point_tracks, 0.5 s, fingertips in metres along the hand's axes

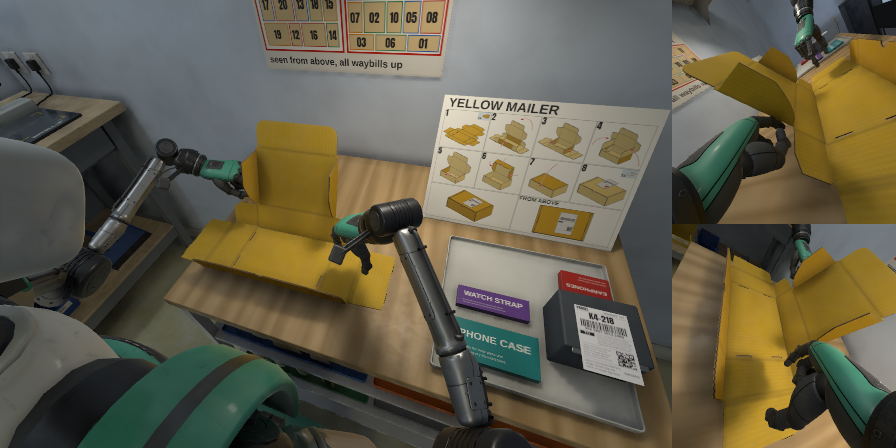R 34 72 666, 9 68 73, -60 -54 59, 47, tips 15 4 123, 15 89 124, 6 43 74, -10 40 66, -22 39 59. L -248 -72 855, 42 63 65, -90 24 36, 0, tips 33 -78 95, 29 -110 122, 5 -40 64, -10 -38 59, -22 -37 55. Base. Camera 1392, -9 -67 -73
0: (347.0, 218.1, 0.579)
1: (360.7, 266.1, 0.646)
2: (341.1, 247.4, 0.686)
3 thumb: (0.015, 0.004, 0.123)
4 index: (0.015, 0.089, 0.124)
5 middle: (0.006, 0.043, 0.074)
6 ring: (-0.010, 0.040, 0.066)
7 little: (-0.022, 0.039, 0.059)
10: (216.7, 164.8, 0.777)
11: (243.0, 198.1, 0.859)
12: (248.8, 196.2, 0.852)
13 thumb: (0.033, -0.078, 0.095)
14 index: (0.029, -0.110, 0.122)
15 middle: (0.005, -0.040, 0.064)
16 ring: (-0.010, -0.038, 0.059)
17 little: (-0.022, -0.037, 0.055)
base: (0.000, 0.000, 0.000)

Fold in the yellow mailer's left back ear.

0: (306.9, 210.8, 0.607)
1: (327.8, 253.9, 0.680)
2: (303.3, 243.1, 0.708)
4 index: (0.015, 0.090, 0.124)
7 little: (-0.021, 0.039, 0.059)
10: (216.9, 165.0, 0.777)
11: (243.1, 198.3, 0.860)
12: (248.8, 196.4, 0.852)
14 index: (0.029, -0.109, 0.121)
15 middle: (0.005, -0.040, 0.065)
16 ring: (-0.010, -0.037, 0.059)
17 little: (-0.021, -0.037, 0.055)
